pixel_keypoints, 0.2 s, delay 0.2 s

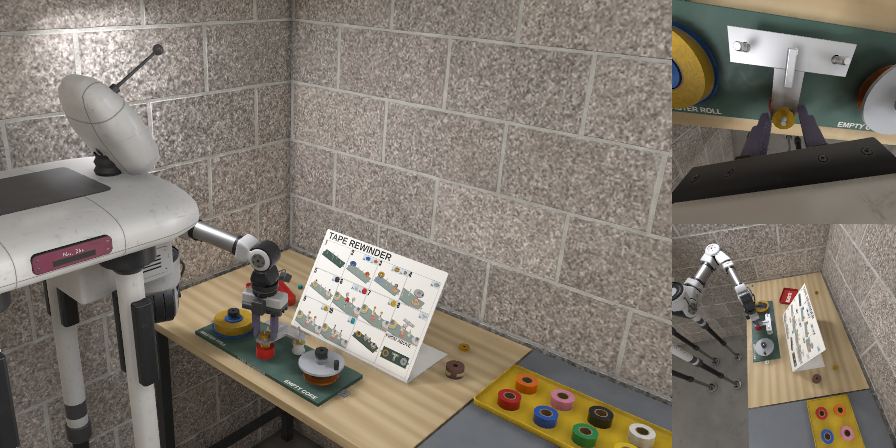R -186 287 1760, -3 93 37, 93 16 -33, 38. Base. Camera 996, 3 -93 -36

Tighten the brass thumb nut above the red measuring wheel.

R429601500419666486439657514 B500500500
